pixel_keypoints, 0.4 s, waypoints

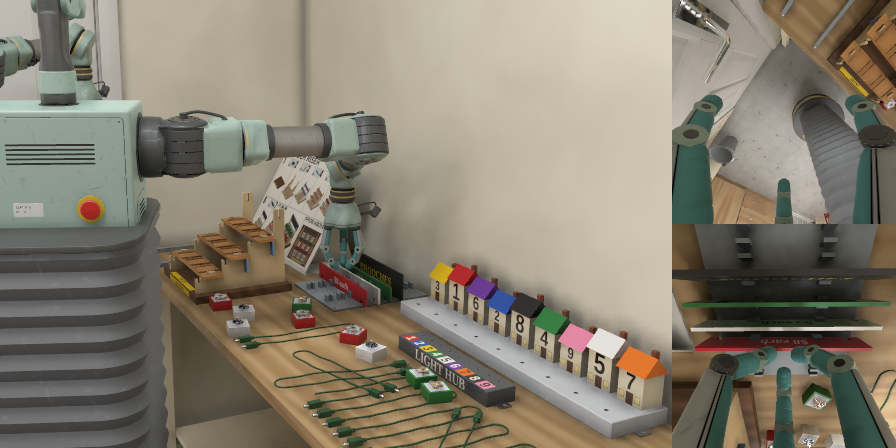R 15 91 2096, 0 97 24, -7 24 -97, 20, tips 0 -18 147, 15 9 146, -15 9 147. L -619 -204 2157, -1 97 24, 100 -2 9, 142, tips 0 82 147, 71 -41 147, -71 -41 147. Base. Camera 666, 1 -97 -24

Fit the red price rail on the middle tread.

R508501505508569506507578503t500500500i500500501m500500500 L246302500 B500500500
